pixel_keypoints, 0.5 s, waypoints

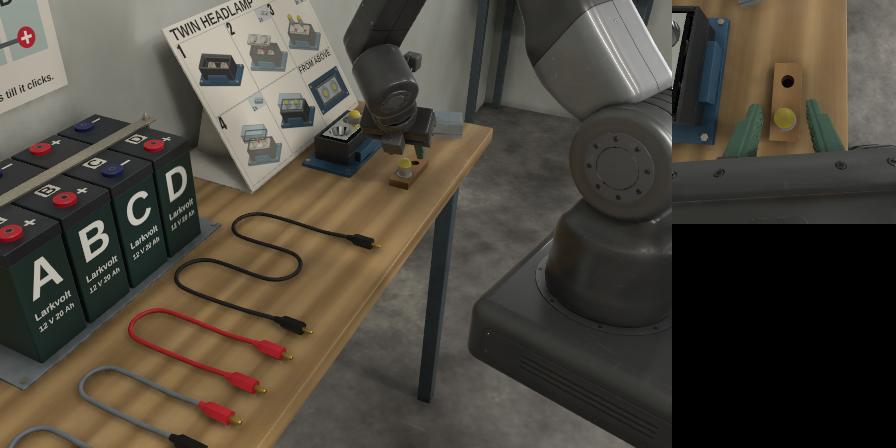R 120 -129 1120, 22 31 92, 94 19 -29, 42. Base. Camera 585, 0 -83 -56

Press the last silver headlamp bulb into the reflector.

R559358516551399514585407515 B500500500
